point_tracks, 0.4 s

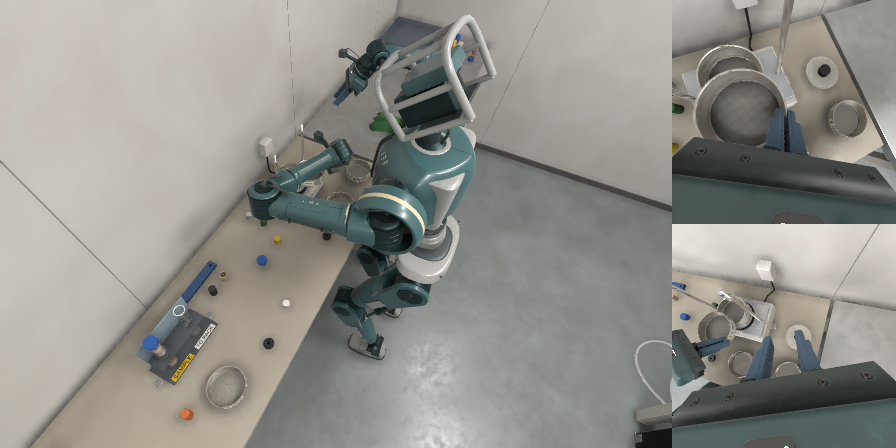R 6 -448 1257, -61 47 64, 0 -80 59, 30. L -51 -207 1267, -31 7 95, 87 -37 31, 4. Base. Camera 1085, 4 -59 -81
0: (358.7, 72.6, 1.180)
1: (336.7, 101.7, 1.242)
2: (336.7, 93.3, 1.272)
10: (330.9, 157.4, 1.153)
11: (323.8, 164.5, 1.270)
12: (318.0, 166.6, 1.263)
base: (0.000, 0.000, 0.000)

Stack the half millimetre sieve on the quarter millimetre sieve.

0: (358.7, 72.6, 1.180)
1: (336.7, 101.7, 1.242)
2: (336.7, 93.4, 1.272)
10: (327.4, 156.0, 1.156)
11: (320.1, 163.4, 1.273)
12: (315.2, 165.2, 1.267)
